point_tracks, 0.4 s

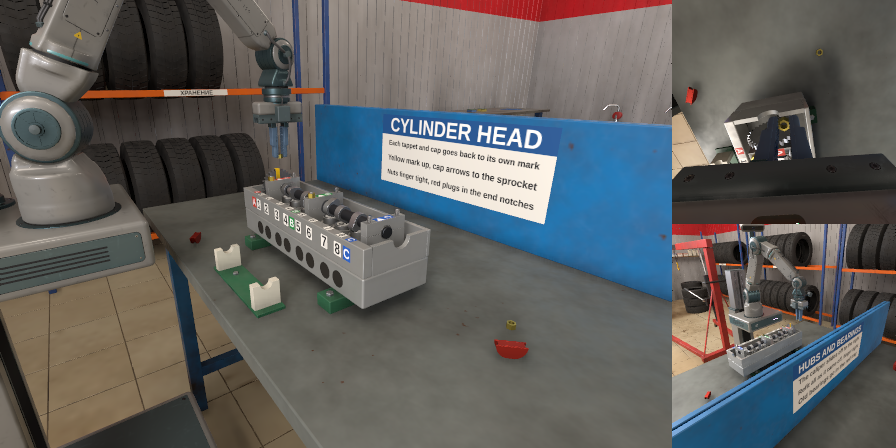R -142 -181 956, 0 94 35, 88 -17 45, 12. Base. Camera 1156, -1 -94 -34
0: (276.1, 101.2, 0.915)
1: (272.6, 151.7, 0.949)
2: (284.6, 150.7, 0.964)
base: (0.000, 0.000, 0.000)

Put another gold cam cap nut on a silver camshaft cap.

0: (289.2, 101.9, 0.862)
1: (287.9, 155.4, 0.896)
2: (294.5, 154.4, 0.910)
